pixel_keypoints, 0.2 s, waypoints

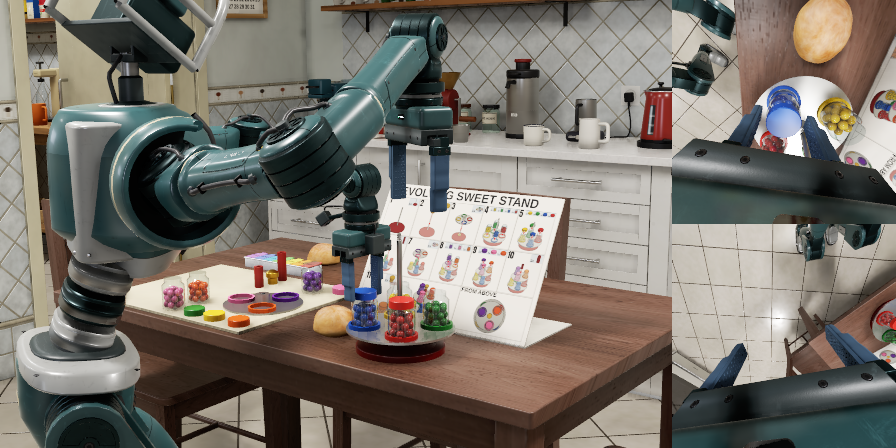R 109 -37 1304, 1 98 18, -37 -17 91, 110. L 51 126 1833, 3 98 18, 74 -14 66, 59. Base. Camera 575, -2 -98 -18

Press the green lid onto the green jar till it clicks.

R579323500602467500559447500 L522493499539580499509592499 B500500500
